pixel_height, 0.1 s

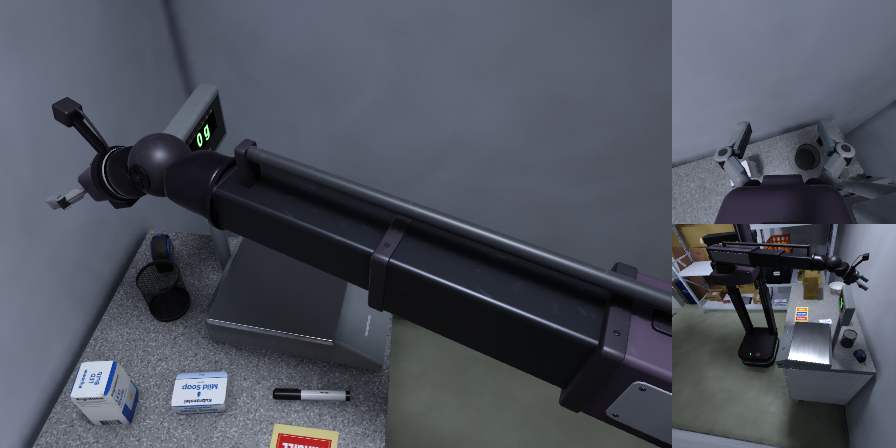R -364 444 502, -83 44 34, 38 0 92, 70. Camera 830, 0 72 69, 100 1 0

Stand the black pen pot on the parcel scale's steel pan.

R078191372
